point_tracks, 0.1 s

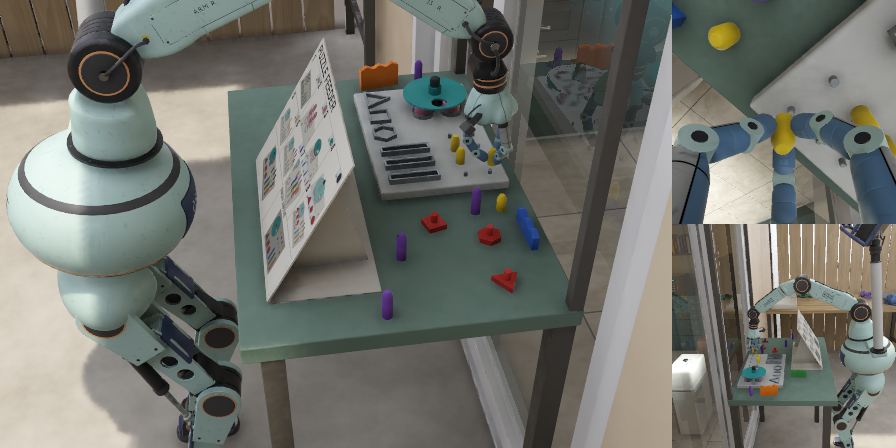R 297 -133 1590, 14 76 64, -42 -53 73, 14, tips 0 -15 146, 13 7 146, -13 7 146. Base. Camera 978, -3 -78 -63
0: (489.7, 98.9, 1.513)
1: (496.4, 157.0, 1.577)
2: (486.5, 148.6, 1.602)
3: (0.000, -0.015, 0.146)
4: (0.013, 0.007, 0.146)
5: (-0.013, 0.007, 0.146)
base: (0.000, 0.000, 0.000)

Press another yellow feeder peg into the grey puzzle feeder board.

0: (488.7, 101.0, 1.521)
1: (493.6, 156.8, 1.591)
2: (487.6, 151.6, 1.606)
3: (0.000, -0.008, 0.143)
4: (0.004, 0.002, 0.141)
5: (-0.006, 0.004, 0.142)
